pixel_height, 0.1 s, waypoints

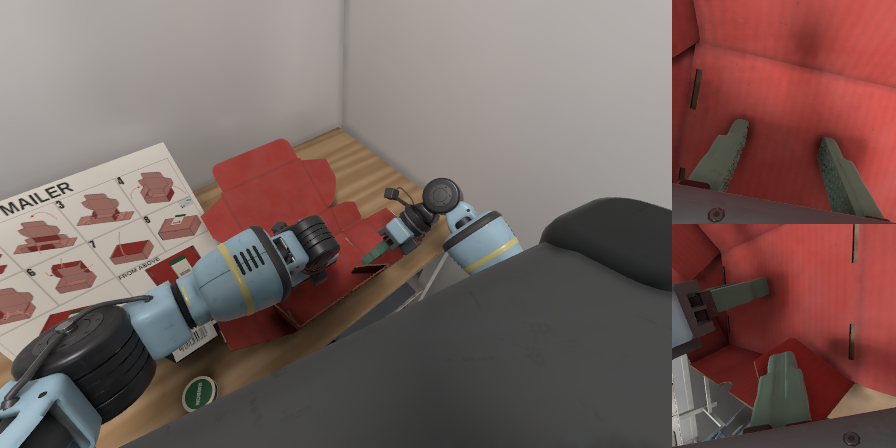R 72 552 333, -68 68 -28, 45 68 57, 0. L -69 598 314, -15 97 20, 81 0 59, 59. Base. Head -25 52. Camera 614, 0 79 62, 100 0 0

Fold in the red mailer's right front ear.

R372249064499500500501 L306278005499500500501 B500500500 E505501
